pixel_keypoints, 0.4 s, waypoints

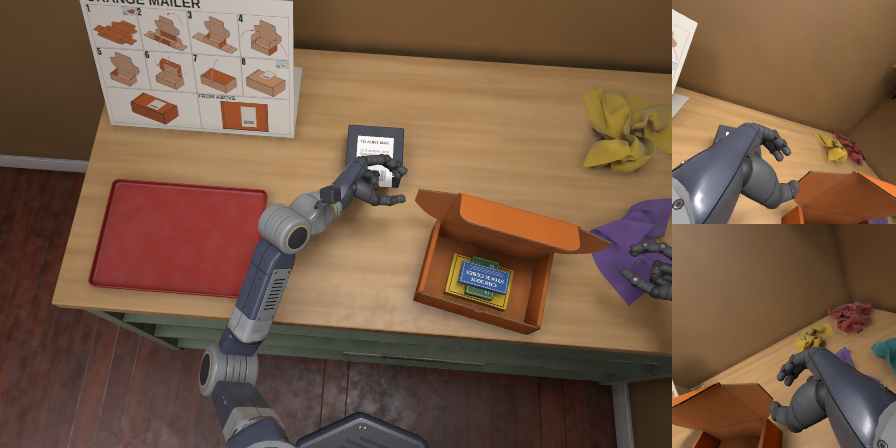R 516 67 932, -77 -32 56, 53 -80 28, 30, tips 16 25 124, 23 70 125, 6 71 125, -10 40 65, -22 39 59. L 114 -71 982, 92 16 37, -2 94 -35, 36, tips 15 -21 125, 24 -73 125, 6 -72 126, -10 -41 66, -22 -39 59. Base. Camera 1941, 1 -35 -94

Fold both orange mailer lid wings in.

R864582512786561507798523510t500496501i500502500m500502500r500500500l500500500 L501422501561460502560422500t500500500i500500500m500500500r500500500l500500500 B500500500
